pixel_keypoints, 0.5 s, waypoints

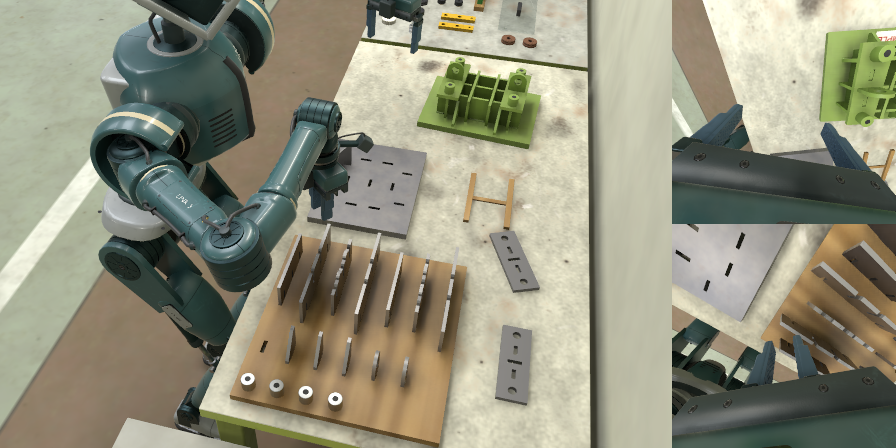R -27 -31 1291, 1 70 72, 54 60 -59, 26. L 135 -439 1638, -1 70 72, 81 42 -40, 110. Base. Camera 1875, 0 -70 -71

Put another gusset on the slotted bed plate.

R459513391450579394474592403 L559155500578237500533211500
